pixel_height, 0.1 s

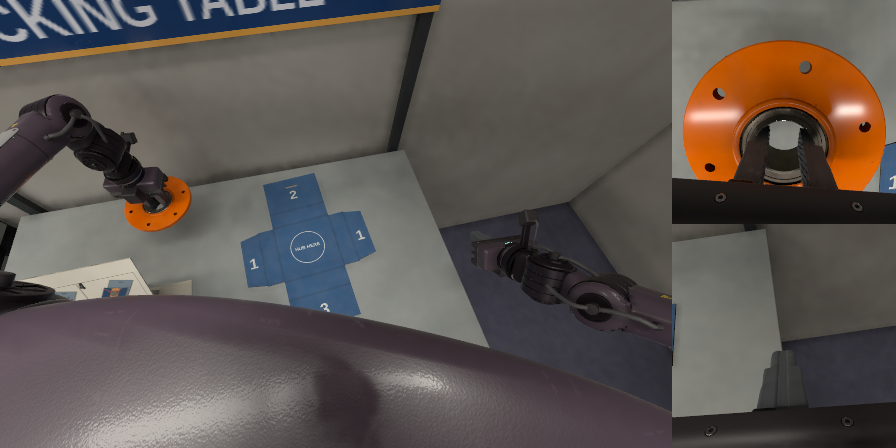R 326 619 293, -11 71 70, 99 0 15, 0. L -445 641 395, 0 100 3, 100 0 8, 25. Base. Head 12 62. Camera 772, 0 88 47, 100 0 0

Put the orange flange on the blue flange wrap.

R476236153500500500500 L157202139500500500535 B501499500
